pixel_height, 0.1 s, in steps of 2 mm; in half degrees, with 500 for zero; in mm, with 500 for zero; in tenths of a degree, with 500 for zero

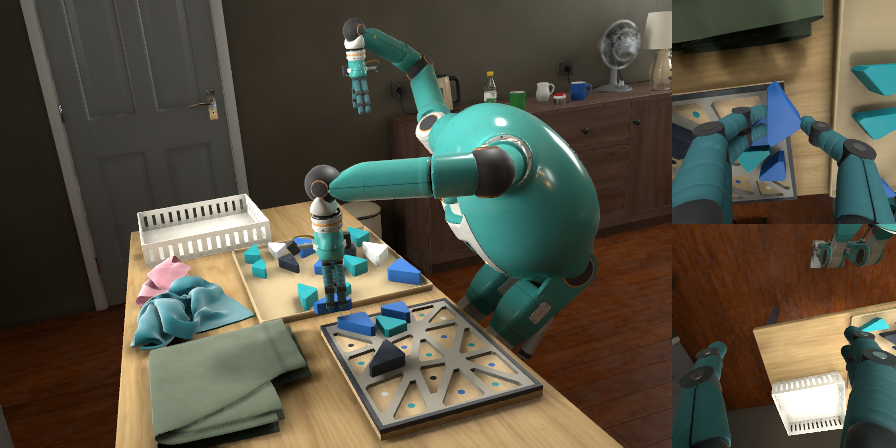R 54 267 1913, 0 100 0, 16 0 -99, 126, tips 0 -75 146, 12 74 147, -12 74 147. L -49 520 1060, -1 100 0, -12 -1 99, 33, tips 0 26 145, 12 -25 146, -12 -25 146. Base. Camera 1361, -3 33 94, 100 9 0

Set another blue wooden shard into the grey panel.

R359105547i500500500m500500500 L349300420500461500486t500492498i500507498m500506498 B500500500
